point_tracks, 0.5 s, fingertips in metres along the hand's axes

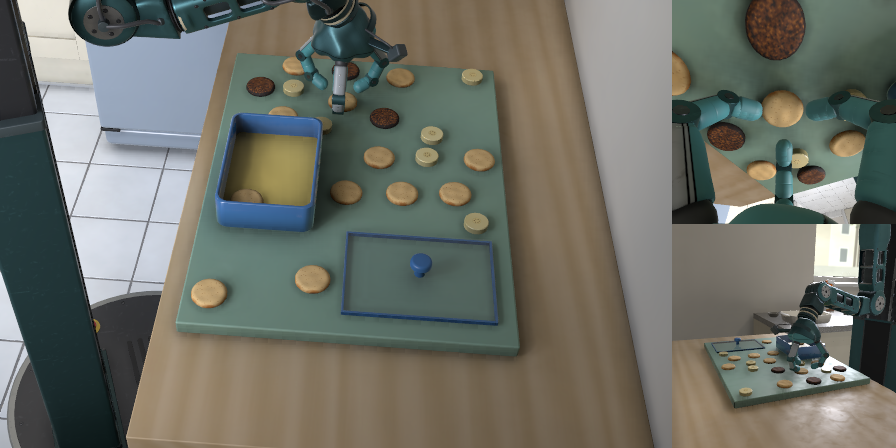R 6 -196 1432, -5 70 71, -90 29 -34, 47, tips 0 -32 136, 28 16 136, -28 16 136. Base. Camera 1829, 4 -70 -72
0: (343.1, 29.4, 1.347)
1: (358.3, 90.4, 1.444)
2: (319.1, 100.9, 1.421)
3 thumb: (0.000, -0.032, 0.136)
4 index: (0.028, 0.016, 0.136)
5 middle: (-0.028, 0.016, 0.136)
base: (0.000, 0.000, 0.000)

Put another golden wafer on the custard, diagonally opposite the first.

0: (343.2, 33.0, 1.349)
1: (358.9, 93.1, 1.446)
2: (320.1, 104.1, 1.424)
